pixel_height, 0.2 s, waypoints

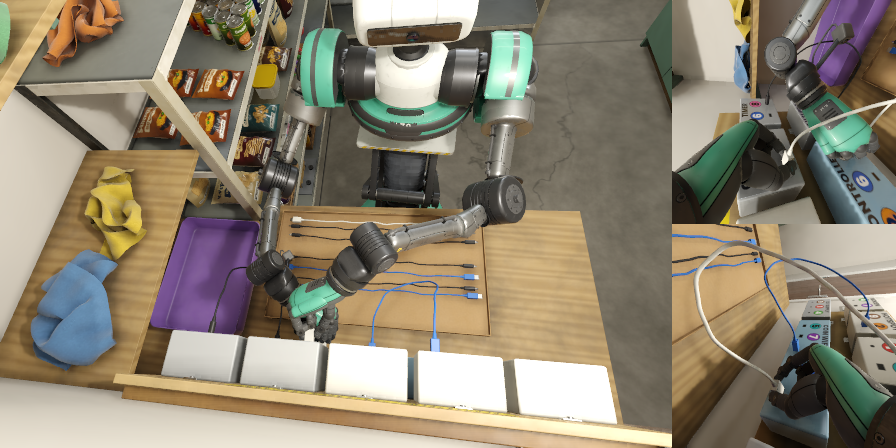R -145 823 90, -5 73 -69, 100 1 -6, 5, tips 20 31 125, 24 57 125, 7 45 63, -10 43 56, -22 42 51. L -137 665 85, -11 73 -68, 99 3 -13, 0, tips 21 -40 123, 15 -66 127, 7 -45 63, -10 -43 56, -22 -42 51. Base. Camera 1034, -13 90 41, 99 14 0

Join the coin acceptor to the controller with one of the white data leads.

R322342208500500501495t501522492i495483492m500500500r500499500l500500500 L315338366500498499500t499486494i505527490m500500500r500501500l500500500 B500500500
